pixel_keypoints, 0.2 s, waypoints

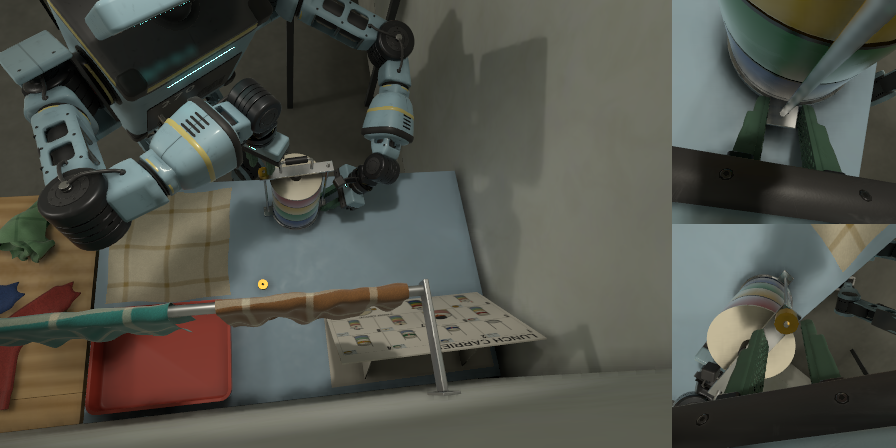R -160 -128 927, -9 36 93, -90 -44 8, 32. L -33 -62 1191, -71 36 61, -18 -92 34, 28. Base. Camera 1106, 10 -36 -93

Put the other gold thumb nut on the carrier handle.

R420374480435425484414412482 L518439500487460496488470504 B500500500
